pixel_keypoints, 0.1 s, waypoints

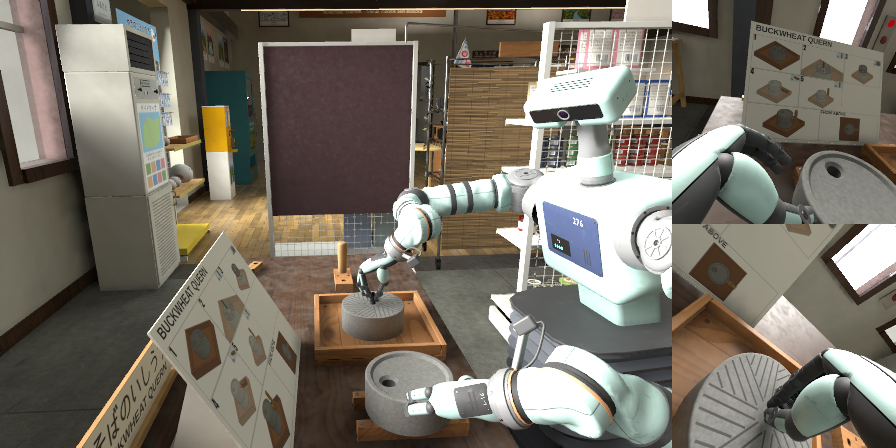R 83 165 1000, 2 95 31, -96 -7 25, 0, tips 13 31 104, 17 41 104, 3 48 105. L 136 238 612, -12 35 93, 97 -15 18, 45, tips 12 -10 104, 18 -69 105, 4 -68 105. Base. Camera 517, -2 -96 -26

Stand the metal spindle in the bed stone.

R536532502539607501532606499t500499500i500501500m500501500 L629772507617758506571775504t500500500i500500500m500500500 B500500500
